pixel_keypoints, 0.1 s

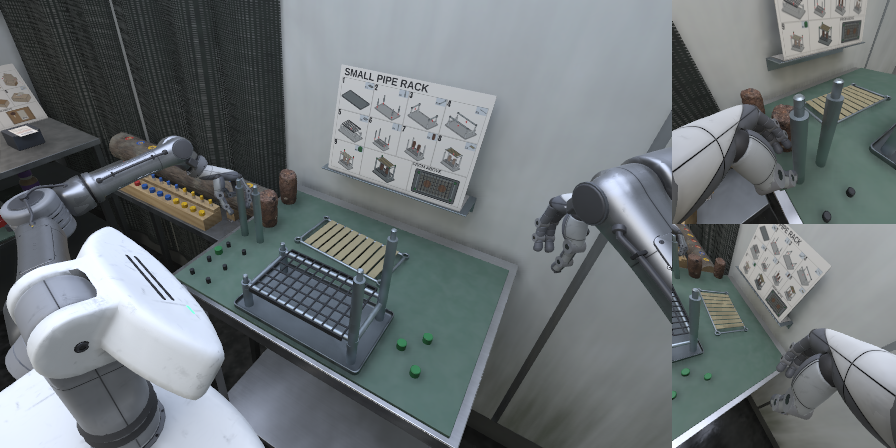R 361 51 639, -5 80 59, 6 -59 81, 35, tips 14 25 134, 26 77 136, 6 76 135, -11 43 71. L -289 -50 1125, 29 92 25, -73 39 -57, 34, tips 14 -26 134, 25 -76 135, 7 -76 135, -11 -43 71. Base. Camera 745, 4 -80 -60

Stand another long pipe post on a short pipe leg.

R743453500720561497705527503t500500500i500500500m500500500r500500500 L391429506398491506413481506t500500500i500500500m500500500r500500500 B500500500
